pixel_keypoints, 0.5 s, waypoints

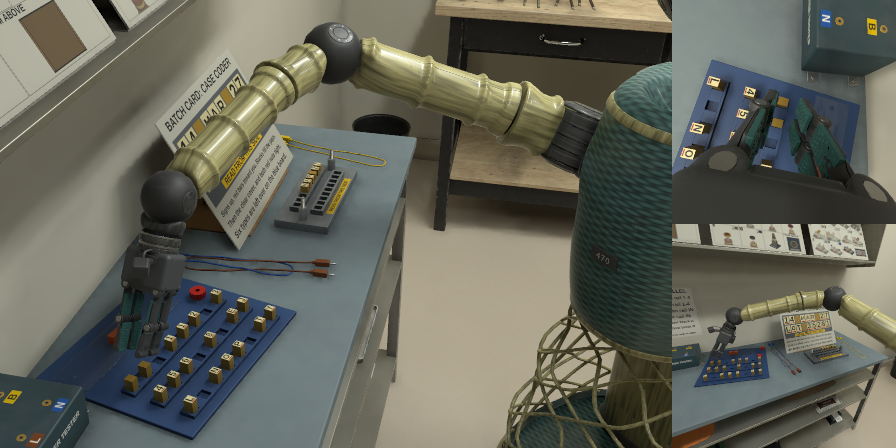R -310 184 1326, -22 97 4, -91 -22 35, 26. Base. Camera 939, 1 -85 -52

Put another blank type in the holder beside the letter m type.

R320595513316711512291698512 B500500500
